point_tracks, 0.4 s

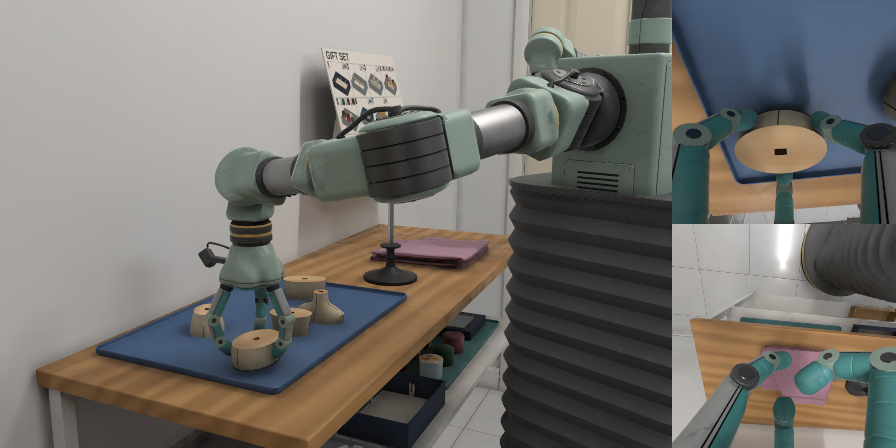R 469 -160 1548, 1 98 19, -78 12 -61, 10, tips 0 0 147, 16 10 108, -17 10 108. L -119 172 980, 1 98 19, 9 -19 98, 61, tips 0 37 146, 33 -18 146, -36 -20 146. Base. Camera 1228, -1 -98 -19
0: (541.0, 100.5, 1.526)
1: (542.2, 153.0, 1.557)
2: (534.6, 153.8, 1.539)
3: (0.000, 0.000, 0.147)
4: (0.016, 0.010, 0.108)
5: (-0.017, 0.010, 0.108)
10: (251.0, 261.1, 0.958)
11: (259.1, 331.4, 1.020)
12: (247.6, 351.4, 0.941)
13: (0.000, 0.037, 0.146)
14: (0.033, -0.018, 0.146)
15: (-0.036, -0.020, 0.146)
base: (0.000, 0.000, 0.000)

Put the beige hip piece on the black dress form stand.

0: (541.2, 100.4, 1.526)
1: (542.3, 153.0, 1.557)
2: (534.6, 153.8, 1.539)
4: (0.016, 0.009, 0.108)
5: (-0.017, 0.010, 0.109)
10: (250.3, 229.4, 0.948)
11: (257.4, 303.7, 1.004)
12: (247.8, 318.3, 0.939)
13: (0.000, 0.026, 0.143)
14: (0.016, -0.015, 0.142)
15: (-0.018, -0.009, 0.141)
